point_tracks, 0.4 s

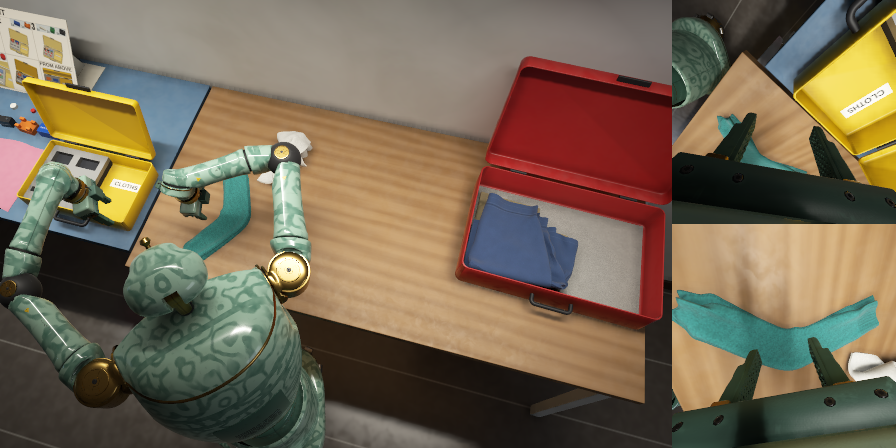R -402 -53 1528, 9 26 96, 6 -96 26, 58. L -669 -38 1468, 24 37 90, -30 -85 43, 66. Base. Camera 1457, -2 -44 -90
0: (188.5, 193.0, 1.413)
1: (201.5, 218.0, 1.518)
2: (204.7, 193.5, 1.538)
10: (77.7, 192.9, 1.360)
11: (105.0, 197.9, 1.486)
12: (108.0, 222.7, 1.449)
base: (0.000, 0.000, 0.000)

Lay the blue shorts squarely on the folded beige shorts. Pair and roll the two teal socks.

0: (182.1, 203.6, 1.398)
1: (192.7, 228.8, 1.503)
2: (203.2, 203.9, 1.522)
10: (75.2, 190.9, 1.362)
11: (105.2, 196.3, 1.487)
12: (104.3, 222.0, 1.450)
